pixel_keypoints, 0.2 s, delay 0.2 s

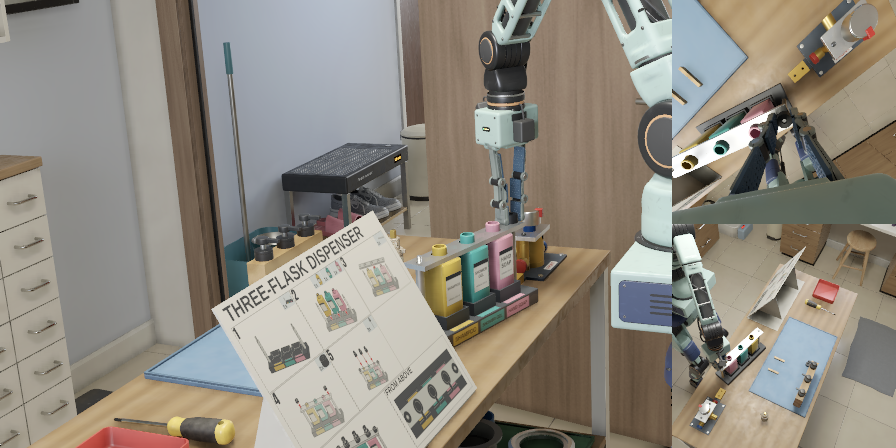R 301 -24 1942, 8 96 28, 80 -23 55, 24. Base. Camera 694, -8 -96 -27

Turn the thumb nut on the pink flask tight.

R669379498665480506677480490 B500500500
